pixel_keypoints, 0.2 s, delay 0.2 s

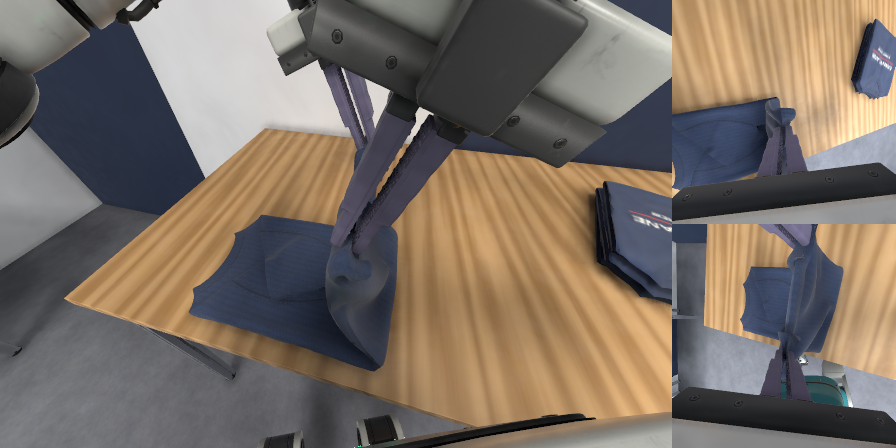R 14 8 202, -32 62 72, 92 37 9, 8. L 46 -124 336, 39 71 59, 90 -14 -42, 7. Base. Head -8 45. Camera 409, 0 -71 -71

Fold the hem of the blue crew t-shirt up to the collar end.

R625308492518504504541518498 L517236500552373498537379495 B500500523
